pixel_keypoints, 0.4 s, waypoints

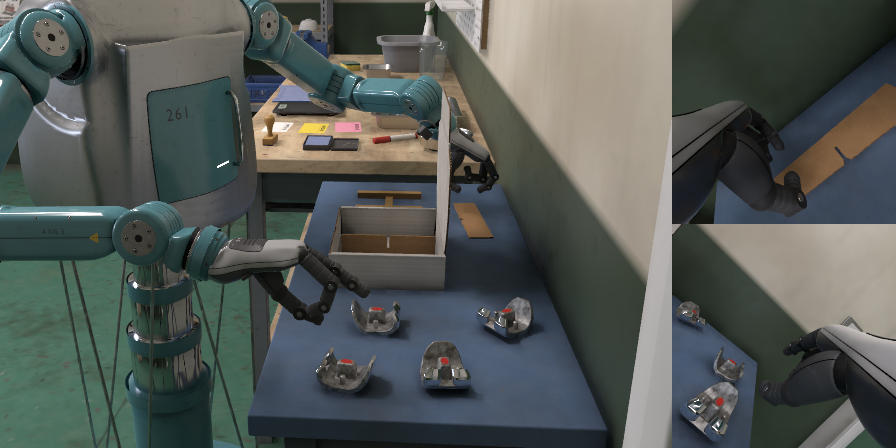R -21 110 896, 57 80 19, 81 -49 -32, 25, tips 28 39 124, 24 108 123, 5 50 106. L 275 -65 1560, 0 94 35, -100 0 -1, 18, tips 16 -24 110, 17 -71 111, 6 -43 70. Base. Camera 1400, -1 -94 -34

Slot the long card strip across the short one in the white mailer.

R423516500444668513522602487t487449499i498498501m499557519 L635368500623452500639452500t500499498i500501497m500500495 B500500500
